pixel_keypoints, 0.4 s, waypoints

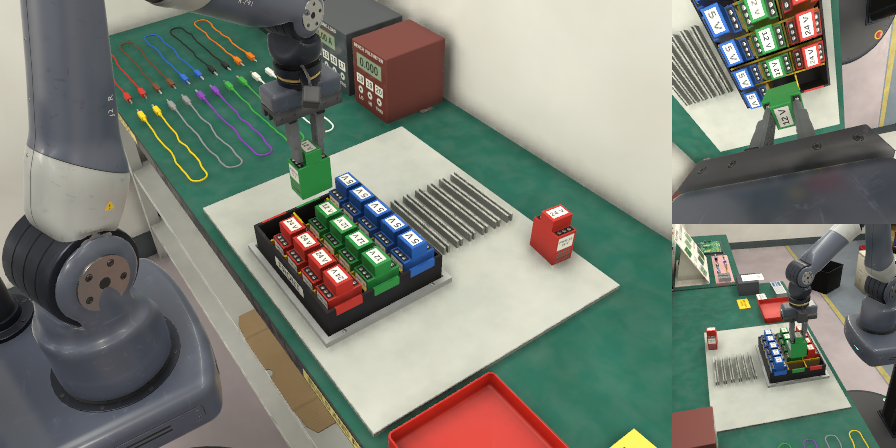R -44 -115 1015, 7 75 65, -85 39 -36, 27. Base. Camera 756, -7 -76 -65

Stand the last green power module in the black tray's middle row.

R465314525479410517468416527 B500500500
